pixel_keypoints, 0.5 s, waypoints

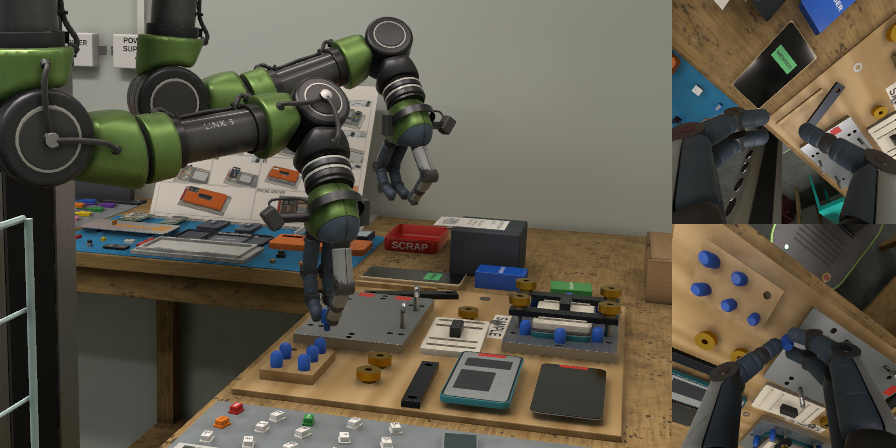R -8 102 1288, -3 98 19, -38 -19 91, 4, tips 0 -10 145, 12 13 147, -12 8 147. L 104 -33 1615, -3 98 19, 47 18 -86, 28, tips 0 23 129, 12 -22 130, -12 -22 130. Base. Camera 411, 3 -98 -20

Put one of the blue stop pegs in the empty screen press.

R519479521519626523513619519t500503499i500496499m500497499 L571347500577471499558462502t500500500i500500500m500500500 B500500500
